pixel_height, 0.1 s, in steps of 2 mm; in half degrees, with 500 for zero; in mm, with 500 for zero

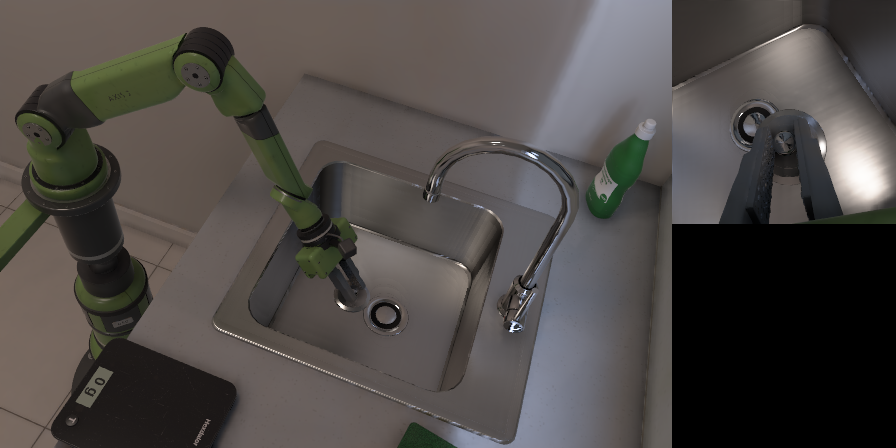R 120 982 603, 54 76 -36, -55 0 -83, 19. Camera 1827, 7 79 61, 100 -8 0

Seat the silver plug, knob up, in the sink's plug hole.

R369297413500500500481
